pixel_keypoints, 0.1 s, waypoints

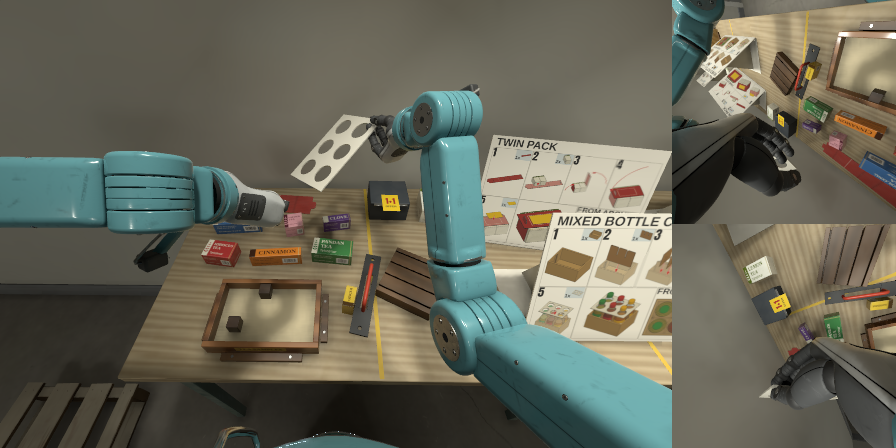R 79 -203 562, -39 -68 62, -1 68 74, 0, tips 15 40 124, 23 52 124, 7 54 126. L -139 -39 469, -33 -24 91, -91 -19 -38, 20, tips 15 -29 124, 24 -64 125, 6 -65 126. Base. Head 0 48. Camera 649, 0 -67 -74

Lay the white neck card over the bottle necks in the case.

R569393505538341506537355505t503506498i499496498m499496498 L452527587439460543456474545t500499500i500500500m500501499 B500500500 E495501
